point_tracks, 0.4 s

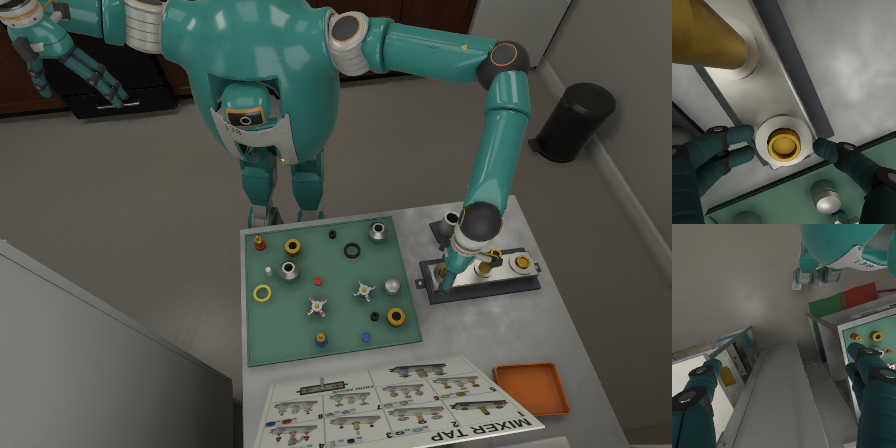R -478 -245 715, 1 50 86, 99 10 -8, 126, tips 0 -75 146, 12 74 147, -12 74 147. L 257 115 889, -1 51 86, -38 80 -47, 56, tips 0 37 135, 12 -36 135, -12 -36 135. Base. Camera 877, -1 -50 -86
0: (35.8, 32.5, 0.612)
1: (43.7, 89.3, 0.721)
2: (117.0, 95.3, 0.710)
3: (0.000, -0.075, 0.146)
4: (0.012, 0.074, 0.147)
5: (-0.012, 0.074, 0.147)
10: (460.3, 249.3, 0.786)
11: (441.0, 286.5, 0.871)
12: (448.9, 258.7, 0.907)
13: (0.000, 0.037, 0.135)
14: (0.012, -0.036, 0.135)
15: (-0.012, -0.036, 0.135)
base: (0.000, 0.000, 0.000)

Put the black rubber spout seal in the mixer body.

0: (35.8, 32.4, 0.611)
1: (43.7, 89.2, 0.721)
2: (117.0, 95.2, 0.710)
10: (460.4, 246.9, 0.778)
11: (441.0, 284.7, 0.863)
12: (448.8, 256.6, 0.899)
13: (0.000, 0.036, 0.134)
base: (0.000, 0.000, 0.001)
